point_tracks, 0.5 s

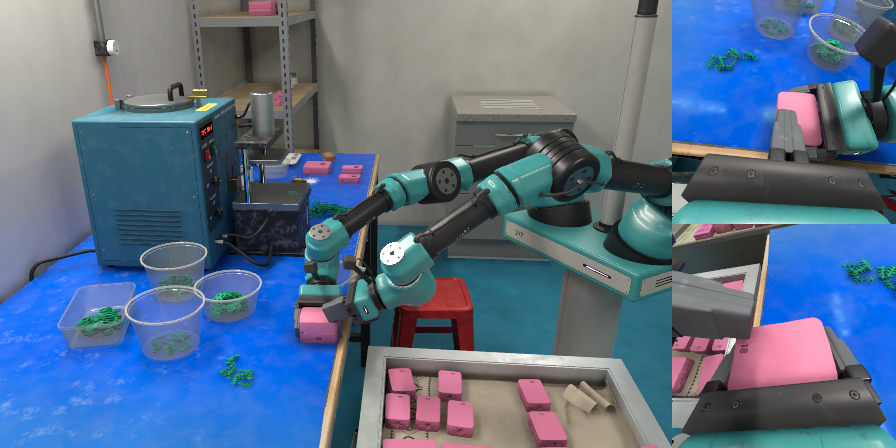R -38 229 1270, -3 73 -69, -100 -1 3, 81. L -11 188 1235, -89 37 26, 12 -37 92, 0. Camera 710, -2 -93 -37
0: (320.3, 284.1, 1.353)
1: (340.8, 328.2, 1.268)
2: (294.7, 327.5, 1.272)
10: (381.0, 291.8, 1.204)
11: (330.3, 308.8, 1.245)
12: (329.1, 313.6, 1.226)

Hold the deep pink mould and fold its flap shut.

0: (320.2, 282.7, 1.357)
1: (340.6, 326.5, 1.273)
2: (295.1, 326.0, 1.277)
10: (380.9, 292.9, 1.205)
11: (330.4, 310.0, 1.246)
12: (329.3, 314.8, 1.228)
